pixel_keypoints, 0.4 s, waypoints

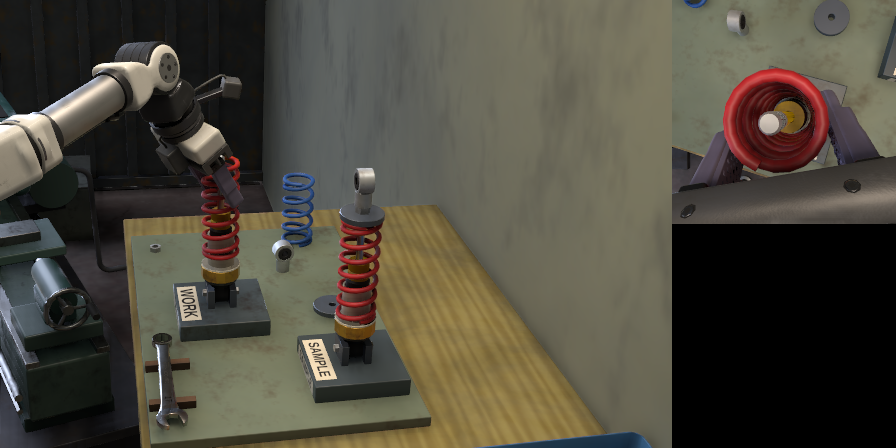R -163 -48 1431, 34 66 67, 64 35 -68, 55. Base. Camera 798, 5 -90 -43

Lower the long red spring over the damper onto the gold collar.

R347366503371445501398468505 B500500500
